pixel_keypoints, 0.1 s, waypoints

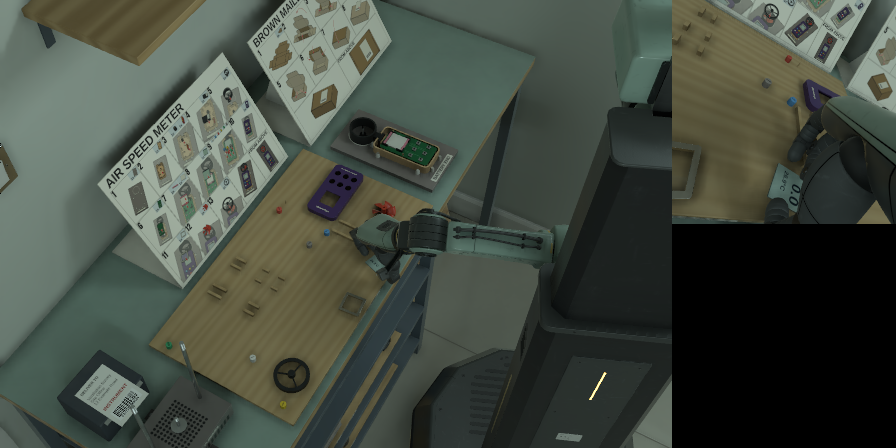R 84 86 1781, 2 59 81, -61 -63 48, 28, tips 22 23 129, 22 90 131, 8 52 89, -14 48 80. Base. Camera 2288, -1 -59 -81

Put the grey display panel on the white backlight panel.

R539513503544571504532552502t500500500i500500500m500500500r500500500 B500500500
